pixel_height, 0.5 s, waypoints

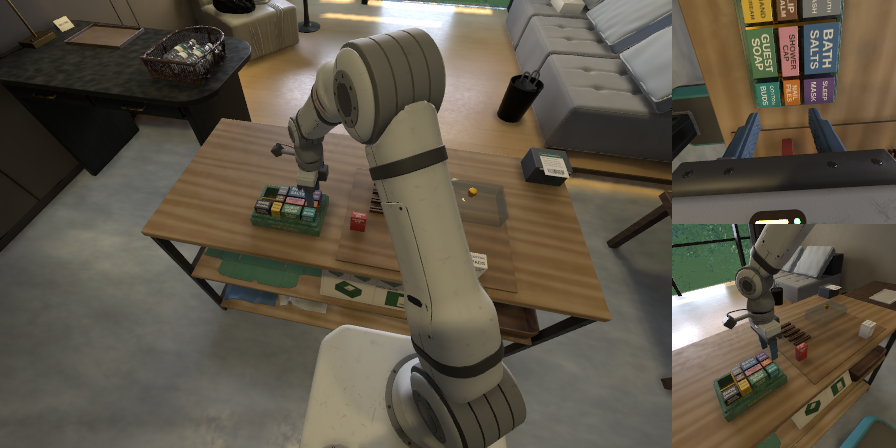R -66 632 548, 0 100 0, 20 0 98, 55. Base. Camera 770, 0 82 57, 100 0 0

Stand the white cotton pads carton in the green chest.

R375213140500500500501 B500500500
